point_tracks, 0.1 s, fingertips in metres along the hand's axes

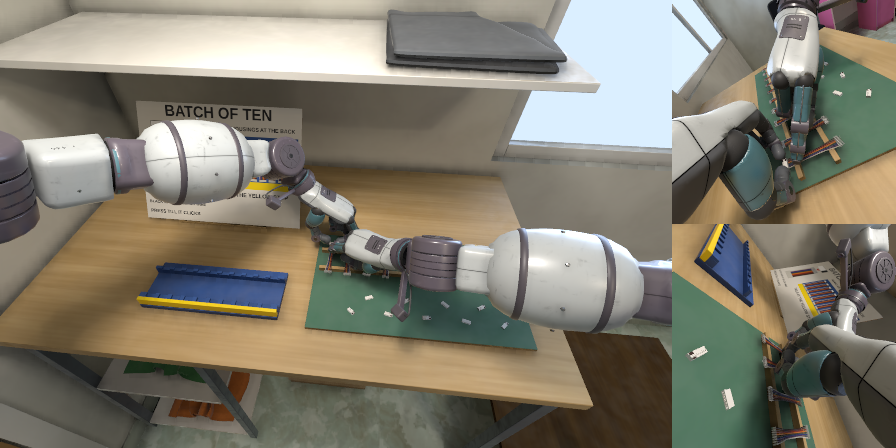R 65 86 768, 4 31 95, -82 -54 21, 0, tips 44 96 117, 40 136 150, 7 49 80. L -6 46 810, -1 73 68, -100 -4 3, 3, tips 24 -41 133, 27 -73 135, 9 -55 82. Base. Head 0 46. Camera 630, 0 -70 -71
0: (365.3, 247.6, 0.654)
1: (366.1, 261.9, 0.766)
2: (359.1, 257.2, 0.770)
3 thumb: (0.044, 0.096, 0.117)
4 index: (0.040, 0.136, 0.150)
5 middle: (0.007, 0.049, 0.080)
10: (332.9, 204.4, 0.728)
11: (328.2, 241.3, 0.810)
12: (337.3, 241.6, 0.809)
13 thumb: (0.024, -0.041, 0.133)
14 index: (0.027, -0.073, 0.135)
15 middle: (0.009, -0.055, 0.082)
base: (0.000, 0.000, 0.000)
head: (-0.001, 0.798)

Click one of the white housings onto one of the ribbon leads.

0: (363.9, 250.3, 0.664)
1: (367.6, 265.2, 0.775)
2: (360.5, 260.7, 0.780)
4 index: (0.042, 0.117, 0.155)
10: (332.9, 204.6, 0.730)
11: (327.8, 241.4, 0.812)
12: (337.7, 241.8, 0.811)
13 thumb: (0.024, -0.039, 0.133)
14 index: (0.027, -0.074, 0.135)
